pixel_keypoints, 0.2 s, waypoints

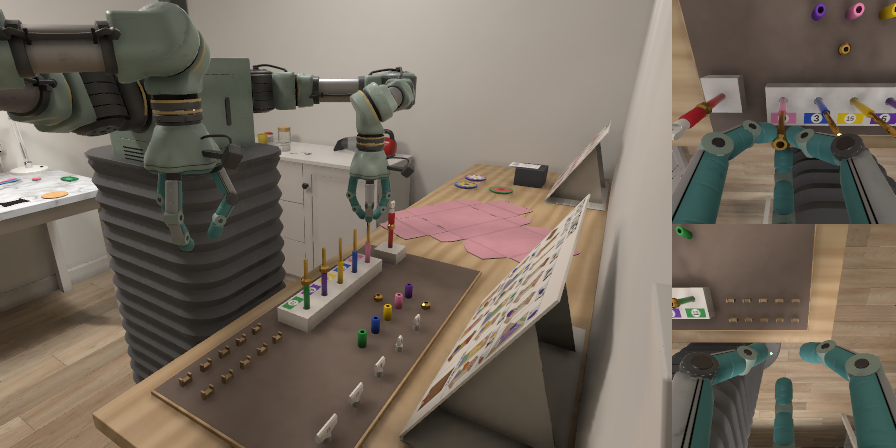R -196 12 582, 1 94 35, -89 16 -42, 35, tips 0 -26 146, 22 13 146, -23 13 146. L 74 -21 952, 1 93 37, -5 37 -93, 12, tips 0 11 146, 14 -8 146, -13 -8 146. Base. Camera 1274, 0 -94 -35

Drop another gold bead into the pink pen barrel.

R347382499376507499339516502t500500500i500500500m500500500 L533423512532502515531498504t500490495i484509491m514508492 B500499500
